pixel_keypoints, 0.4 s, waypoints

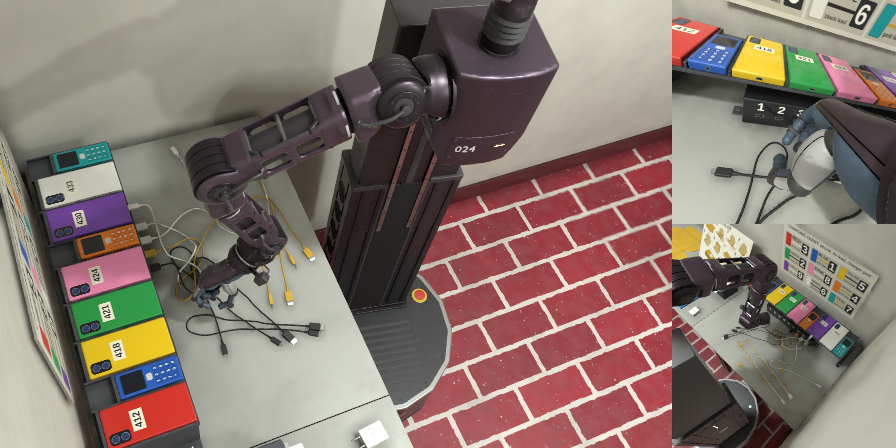R -246 171 1489, -11 83 55, -99 -5 -12, 6, tips 14 26 90, 15 53 92, 5 37 62, -8 34 56, -18 33 50. Base. Camera 1450, 12 -52 -84

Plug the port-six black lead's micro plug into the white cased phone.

R374575494390641499374647495t500500501i500501500m500500500l500500499 B500500500
